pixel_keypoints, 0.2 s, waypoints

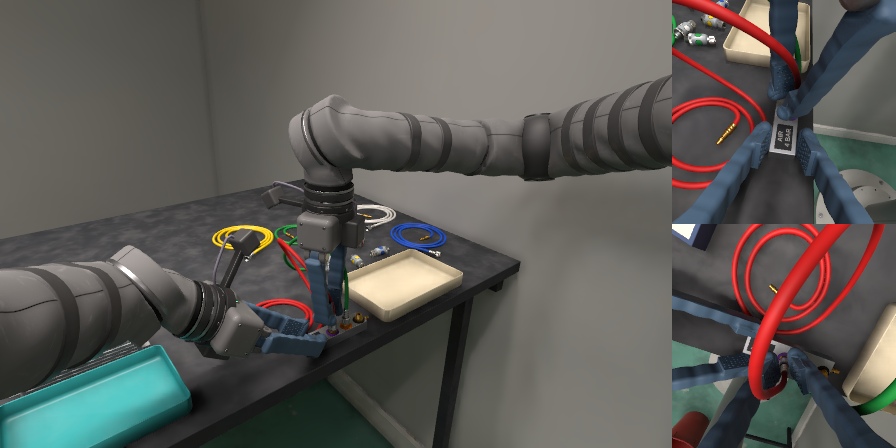R -11 125 588, -1 92 40, 37 -36 85, 10. L -42 159 574, 63 35 69, 61 32 -72, 27. Camera 396, 1 -92 -39

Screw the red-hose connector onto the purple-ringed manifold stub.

R492516495491640490490620500 L401643501476679505462658494
